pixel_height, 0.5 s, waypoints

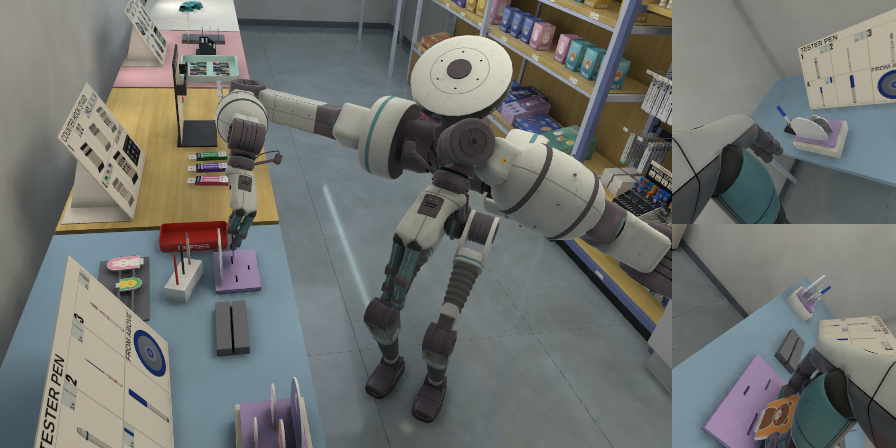R -202 793 1130, -30 95 -7, 24 1 -97, 31, tips 22 24 153, 21 95 154, 9 56 79. L 176 598 760, 0 100 0, 50 0 87, 119, tips 22 14 152, 30 -130 154, 6 -130 154. Base. Camera 887, 4 55 84, 100 -8 0

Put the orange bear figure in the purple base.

R232236089500500500486t501515497i502485498m500500500 L407274290 B500500500
